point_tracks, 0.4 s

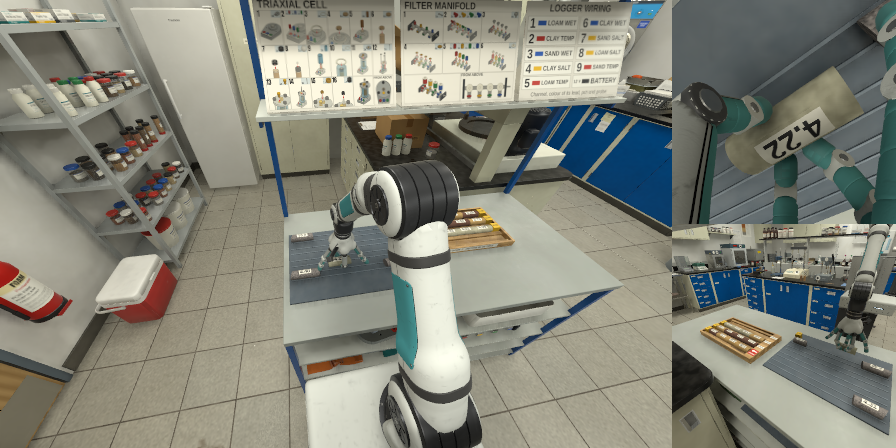R 22 139 898, -1 70 71, -16 -71 69, 31, tips 0 -27 146, 90 -29 145, 12 18 145, -12 19 145, -95 -31 143. Base. Camera 1663, 0 -74 -68
0: (341.4, 238.1, 0.812)
1: (341.7, 263.0, 0.880)
2: (339.4, 252.5, 0.916)
3: (0.000, -0.027, 0.146)
4: (0.090, -0.029, 0.145)
5: (0.012, 0.018, 0.145)
6: (-0.012, 0.019, 0.145)
7: (-0.095, -0.031, 0.143)
base: (0.000, 0.000, 0.000)

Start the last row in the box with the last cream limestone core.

0: (367.7, 229.3, 0.825)
1: (365.5, 253.0, 0.898)
2: (363.2, 245.9, 0.924)
3: (0.000, -0.003, 0.133)
5: (0.007, 0.000, 0.135)
6: (-0.007, 0.000, 0.135)
7: (-0.101, -0.033, 0.139)
